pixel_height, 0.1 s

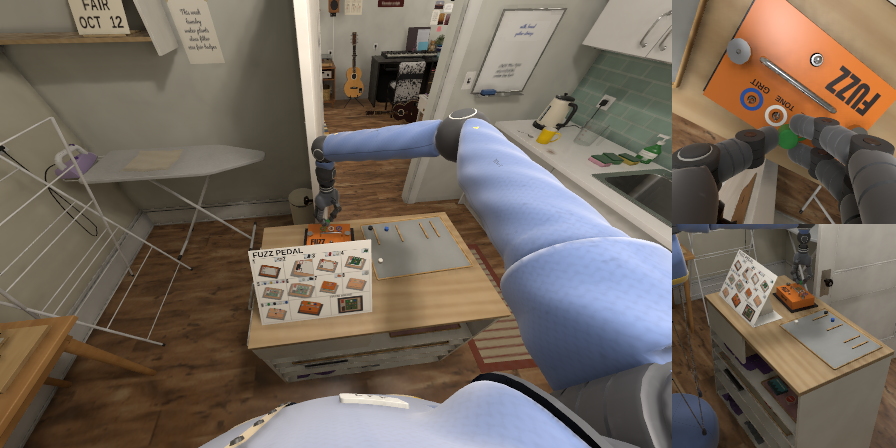R -38 750 730, 1 100 0, -84 1 -54, 8, tips 0 -16 175, 15 14 178, -15 15 177. Base. Camera 874, 0 73 68, 100 0 0

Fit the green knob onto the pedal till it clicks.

R323221108501502500492t500510496i500491497m500492497 B500500500
